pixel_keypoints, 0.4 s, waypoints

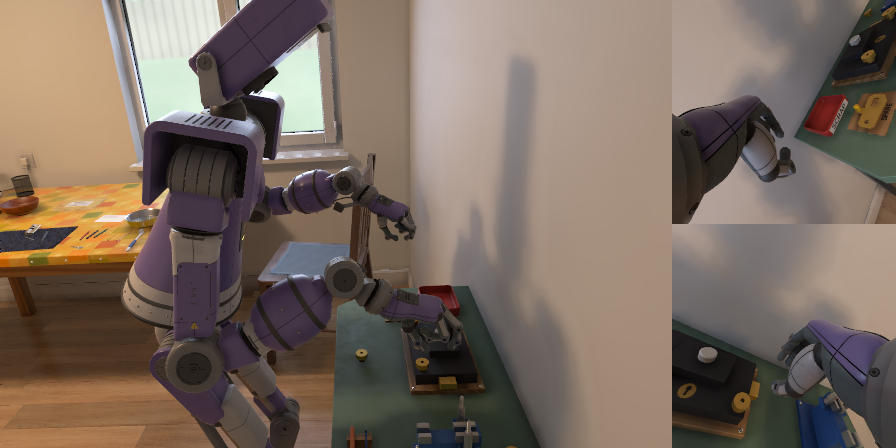R 188 221 904, 40 85 33, 90 -30 -32, 33, tips 15 23 124, 24 71 126, 6 71 125, -10 40 66. L 181 46 1319, 40 83 38, -76 7 64, 9, tips 17 -30 106, 18 -64 107, 6 -44 74, -10 -40 66. Base. Camera 686, -6 -92 -38

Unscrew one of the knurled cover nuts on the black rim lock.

R577599500587680499612671501t500500500i500501500m500500500r500500500 L550469499559526502571525498t500500500i500500500m500500500r500500499 B499500500
